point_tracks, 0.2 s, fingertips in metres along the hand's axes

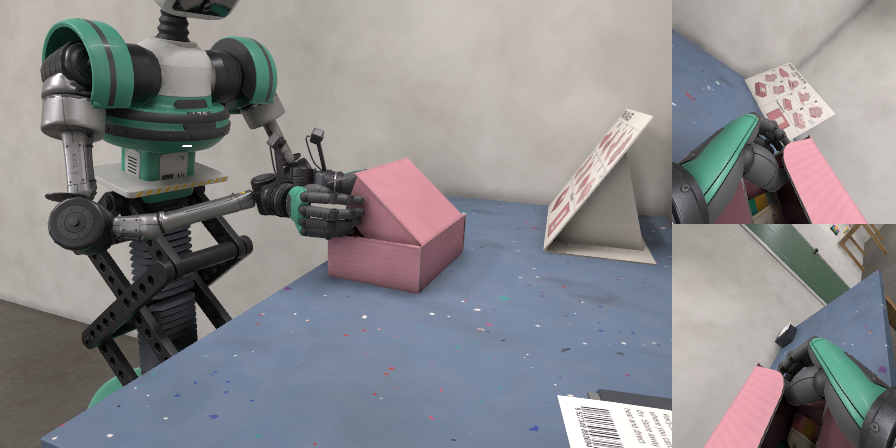R 33 -32 841, 97 8 -24, -25 22 -94, 0, tips 15 39 124, 22 52 124, 3 52 125, -13 51 122, -28 50 109. L 142 -77 1030, 72 20 -66, -69 19 -70, 31, tips 15 -24 124, 21 -70 125, 5 -69 125, -13 -70 122, -27 -72 109. Base. Camera 1089, 1 -97 -25
0: (284.7, 197.8, 0.870)
1: (356.9, 201.6, 0.850)
2: (354.2, 203.9, 0.832)
3 thumb: (0.015, 0.039, 0.124)
4 index: (0.022, 0.052, 0.124)
5 middle: (0.003, 0.052, 0.125)
6 ring: (-0.013, 0.051, 0.122)
7 little: (-0.028, 0.050, 0.109)
10: (361.1, 174.9, 1.110)
11: (399.6, 185.3, 1.013)
12: (415.0, 181.6, 1.048)
13 thumb: (0.015, -0.024, 0.124)
14 index: (0.021, -0.070, 0.125)
15 middle: (0.005, -0.069, 0.125)
16 ring: (-0.013, -0.070, 0.122)
17 little: (-0.027, -0.072, 0.109)
base: (0.000, 0.000, 0.000)

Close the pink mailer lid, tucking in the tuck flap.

0: (285.6, 198.9, 0.870)
1: (357.9, 203.6, 0.851)
2: (355.2, 205.9, 0.832)
3 thumb: (0.016, 0.062, 0.114)
4 index: (0.020, 0.041, 0.119)
5 middle: (0.004, 0.043, 0.121)
6 ring: (-0.012, 0.048, 0.120)
7 little: (-0.028, 0.049, 0.109)
10: (356.7, 173.9, 1.116)
11: (394.6, 184.3, 1.019)
12: (410.2, 180.6, 1.054)
13 thumb: (0.015, -0.023, 0.124)
